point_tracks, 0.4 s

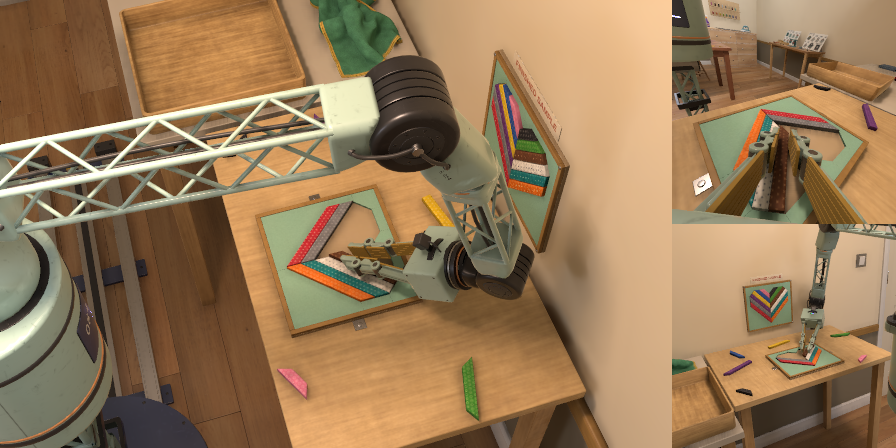R 42 65 1782, -75 -4 66, 47 -73 49, 19. Camera 2343, -3 -58 -82
0: (404.2, 259.5, 1.703)
1: (351.6, 263.0, 1.773)
2: (360.7, 248.2, 1.792)

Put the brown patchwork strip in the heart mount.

0: (404.2, 259.5, 1.703)
1: (350.2, 265.4, 1.769)
2: (362.1, 246.0, 1.795)
